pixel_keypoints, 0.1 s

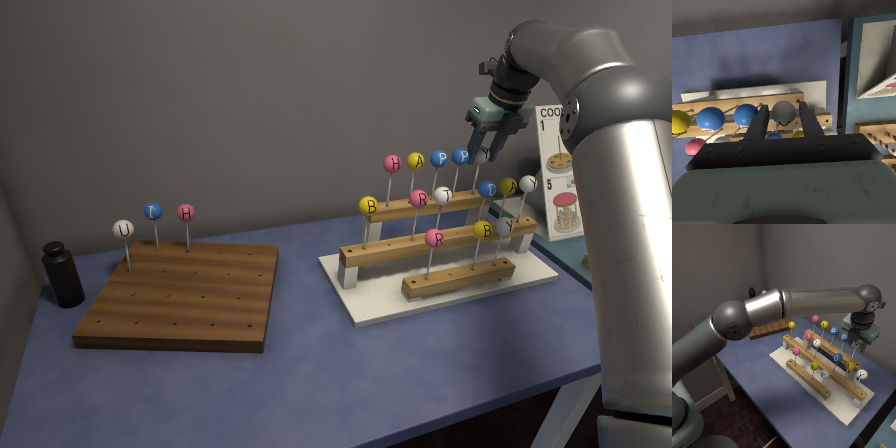R 292 -137 872, -13 72 69, 93 -14 33, 43. Base. Camera 543, 6 -85 -52

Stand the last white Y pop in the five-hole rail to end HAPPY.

R667317500629399499657395501
